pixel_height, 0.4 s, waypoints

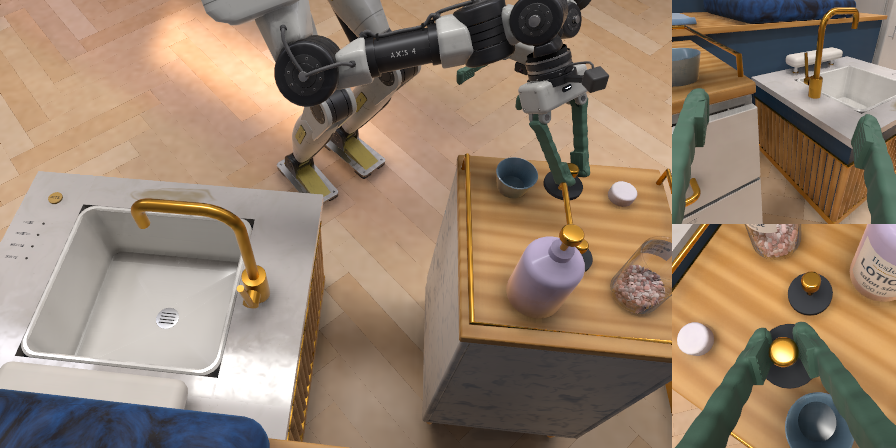R 368 681 545, 33 77 -54, -84 -2 -54, 17. L 300 759 826, -68 7 -73, -72 14 68, 124. Camera 1191, -1 83 55, 100 1 0

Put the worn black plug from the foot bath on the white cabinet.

R581187459503490500483 L489087432500500500500
